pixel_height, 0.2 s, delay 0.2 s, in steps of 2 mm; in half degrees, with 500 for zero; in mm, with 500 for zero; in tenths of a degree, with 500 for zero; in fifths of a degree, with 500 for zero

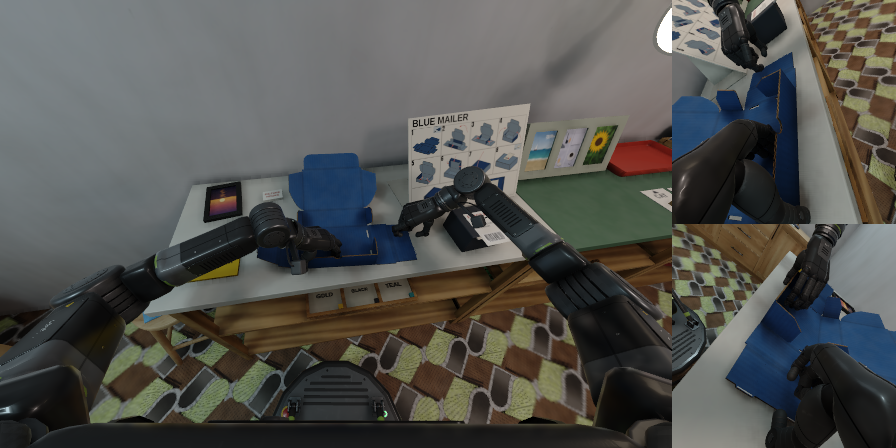R 219 546 405, -7 100 -1, -100 -7 -6, 23, tips 16 21 106, 16 75 108, 6 44 74, -10 40 66, -21 39 59. L -43 546 319, -5 100 -2, -88 -5 -47, 76, tips 16 -1 124, 21 -91 125, 4 -92 125, -12 -94 122, -28 -95 107. Base. Head 0 48. Camera 1385, 0 77 64, 100 0 0

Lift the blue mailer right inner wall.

R405238413500499505505t500496501i500502500m500500501r500500501l500500500 L319263416498500503501t499499500i500499500m500499501r500500500l500500500 B500500500 E500500
